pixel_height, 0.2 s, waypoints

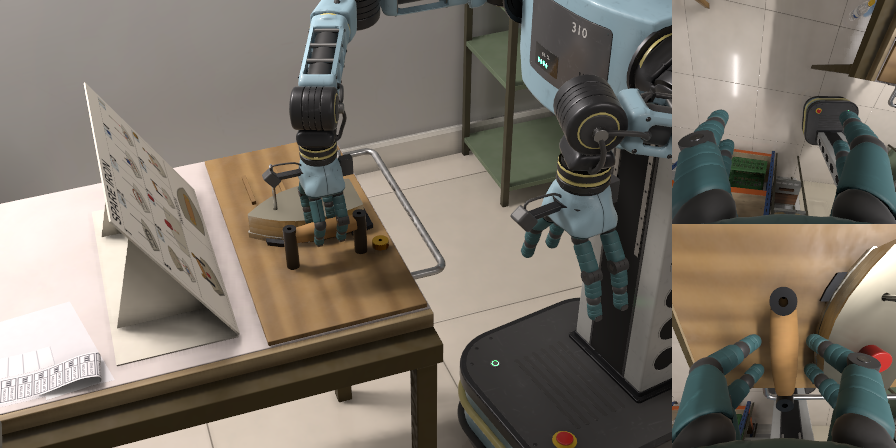R -76 977 1302, 0 100 0, -28 1 96, 46, tips 19 -31 131, 19 31 131, -19 31 131, -19 -31 131. L 239 779 919, 0 100 0, -44 0 90, 112, tips 19 66 131, 19 -66 131, -19 -66 131, -19 66 131. Base. Camera 1057, -4 60 80, 100 6 0

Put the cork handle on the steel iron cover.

R324225078500500500498t500503500i500498500m500498500r500502500 L572272277 B500500500
